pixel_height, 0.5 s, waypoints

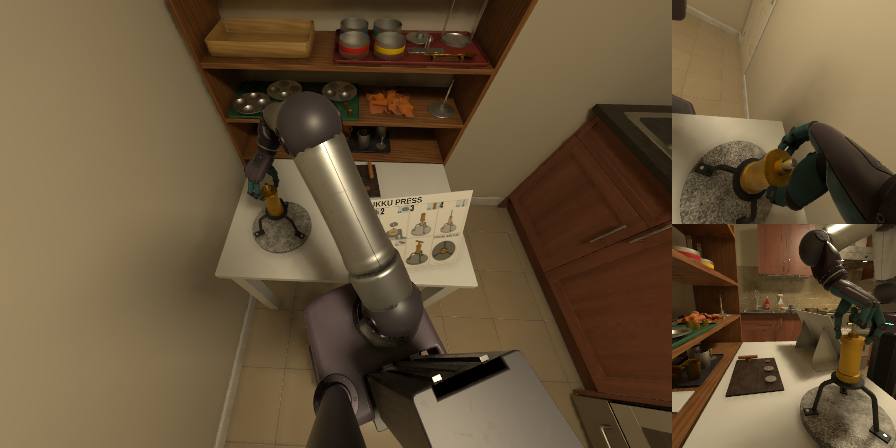R -228 589 487, 0 100 0, -64 0 -77, 51, tips 15 11 125, 24 77 125, 6 77 125, -10 42 57, -22 41 52. Base. Camera 834, 0 86 52, 100 0 0

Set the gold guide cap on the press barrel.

R267190245500560500485t501523497i499489499m500488497r500500500l501499501 B500500500
